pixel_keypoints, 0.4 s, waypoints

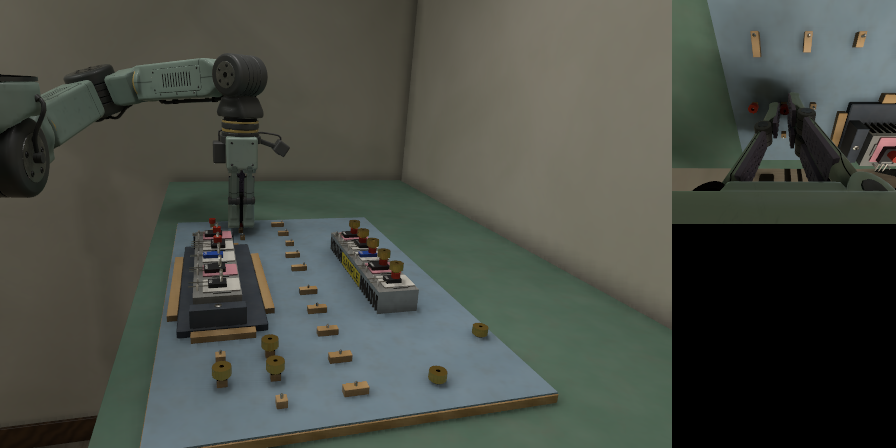R -174 -14 860, -6 95 29, 26 30 -92, 10. Base. Camera 292, 5 -95 -29

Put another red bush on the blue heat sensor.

R393341314394458322395464323 B500500500
